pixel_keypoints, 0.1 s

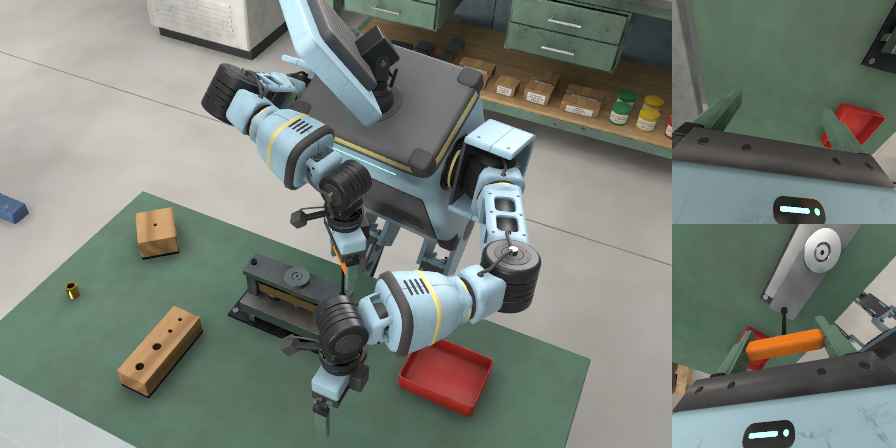R 14 83 1337, -1 72 69, -30 -66 69, 83. L 6 304 1179, 0 72 69, 45 -61 65, 110. Base. Camera 1212, 0 -73 -69

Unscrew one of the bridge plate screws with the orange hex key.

R508495500524582509489543491 L503701500 B500500500
